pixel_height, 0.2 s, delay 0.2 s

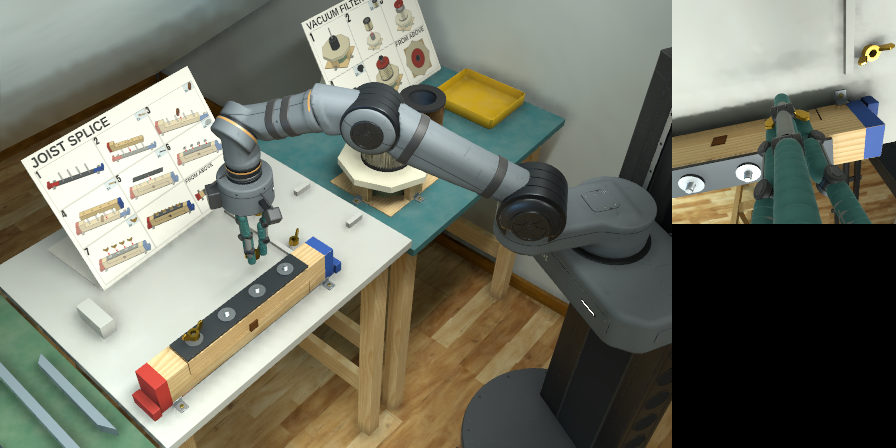R -168 1015 996, 0 100 1, 17 -1 98, 20. Base. Camera 1107, -1 69 73, 100 1 0

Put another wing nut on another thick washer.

R234275120500500501490 B500500500
